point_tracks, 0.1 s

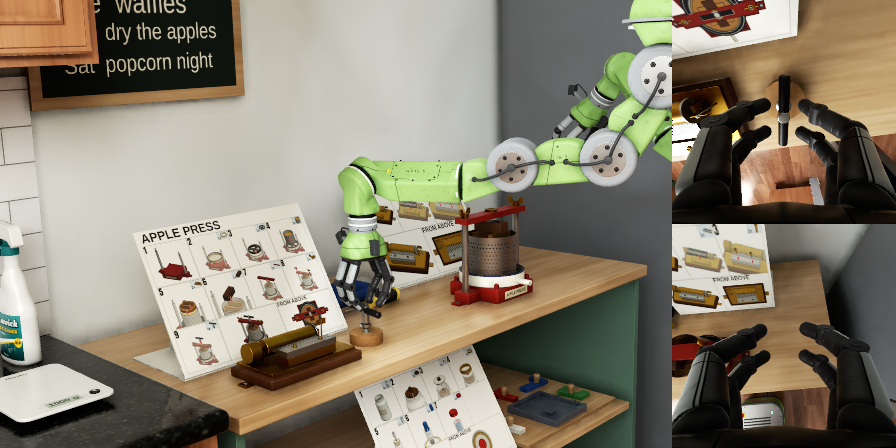R 590 -199 2315, -38 68 63, 77 -15 62, 35, tips 18 -26 146, 18 25 147, -18 26 147, -18 -25 147. L 60 159 1860, 4 98 19, 84 -13 52, 30, tips 19 23 147, 18 -23 146, -18 -23 147, -18 22 147. Base. Camera 592, -4 -98 -19
0: (590.9, 110.0, 2.239)
1: (558.2, 146.5, 2.297)
2: (571.4, 144.4, 2.332)
3: (0.018, -0.026, 0.146)
4: (0.018, 0.025, 0.147)
5: (-0.018, 0.026, 0.147)
6: (-0.018, -0.025, 0.147)
10: (362.3, 243.0, 1.838)
11: (373.9, 297.8, 1.873)
12: (354.0, 302.0, 1.847)
13: (0.019, 0.023, 0.147)
14: (0.018, -0.023, 0.146)
15: (-0.018, -0.023, 0.147)
16: (-0.018, 0.022, 0.147)
base: (0.000, 0.000, 0.000)

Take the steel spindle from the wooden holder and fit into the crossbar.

0: (591.0, 110.0, 2.239)
1: (558.3, 146.5, 2.297)
2: (571.4, 144.4, 2.332)
6: (-0.018, -0.026, 0.147)
10: (362.4, 248.3, 1.840)
11: (374.1, 302.9, 1.875)
12: (354.1, 307.2, 1.849)
16: (-0.018, 0.023, 0.147)
